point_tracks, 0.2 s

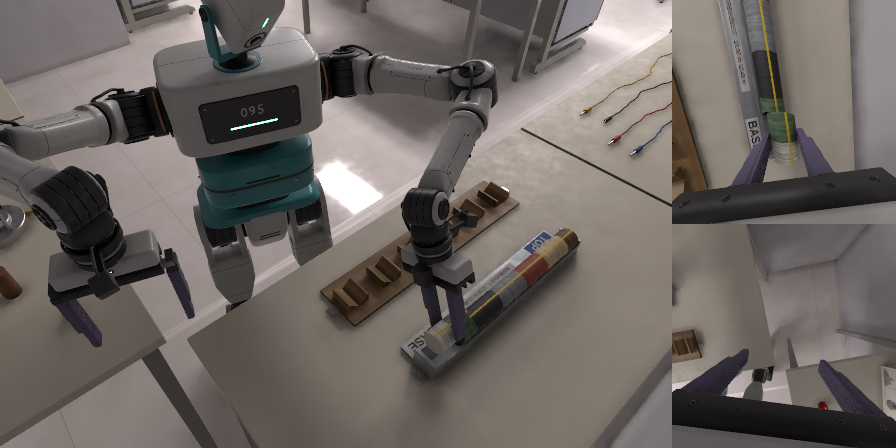R -297 151 718, 3 69 72, -94 26 -22, 128. L 211 193 886, 25 85 46, 58 25 -78, 47. Base. Camera 874, -3 -69 -72
0: (113.5, 273.3, 0.632)
1: (190.6, 306.6, 0.735)
2: (91.5, 336.5, 0.702)
10: (437.0, 274.0, 0.831)
11: (460.3, 332.4, 0.860)
12: (433.3, 317.7, 0.912)
base: (0.000, 0.000, 0.000)

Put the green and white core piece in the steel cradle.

0: (113.4, 273.1, 0.632)
1: (190.6, 306.4, 0.735)
2: (91.5, 336.3, 0.702)
10: (433.7, 283.0, 0.846)
11: (454.6, 338.9, 0.879)
12: (432.2, 326.2, 0.923)
